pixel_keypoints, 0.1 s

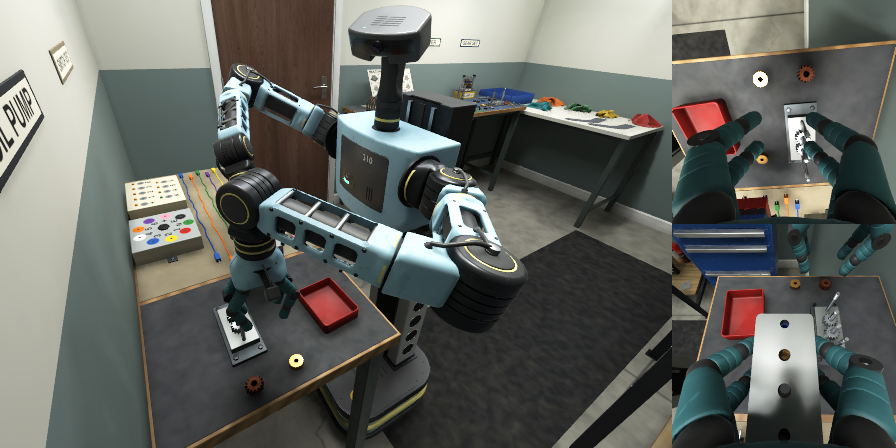R -157 48 678, 31 95 -4, -85 26 -46, 48, tips 18 -31 130, 19 33 131, -19 32 131, -19 -32 131. L -127 150 538, -5 84 54, -90 20 -39, 45, tips 18 30 131, 19 -31 131, -19 -31 131, -19 31 131. Base. Camera 546, 5 -84 -54

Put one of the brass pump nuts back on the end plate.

R398471423427549417402561425t501535487i498446467m498447467r498553468 L444564480429652487464636479t500500500i500500500m500500500r500500500 B500500500
